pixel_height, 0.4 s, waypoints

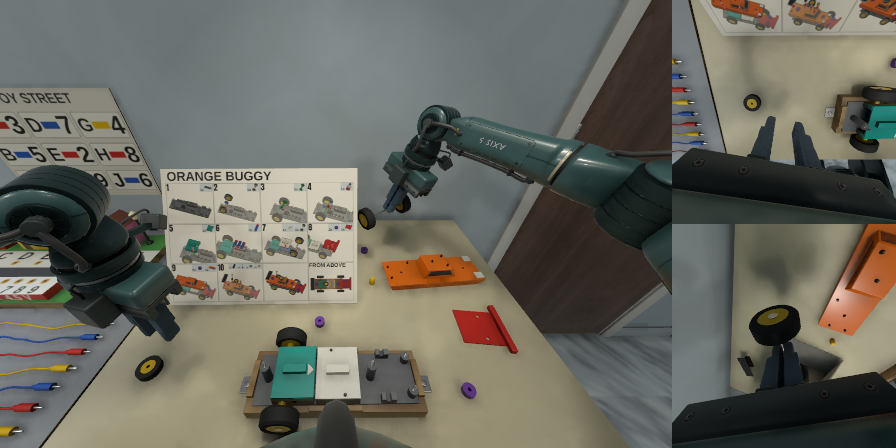R 136 286 488, -29 95 14, 51 27 -82, 4. L -259 314 182, 1 100 0, 98 -1 -22, 25. Base. Head 0 35. Camera 442, 0 57 82, 100 0 0

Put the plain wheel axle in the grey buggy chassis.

R427210198492443495496 L159327128500500500500 B500500500 E501500
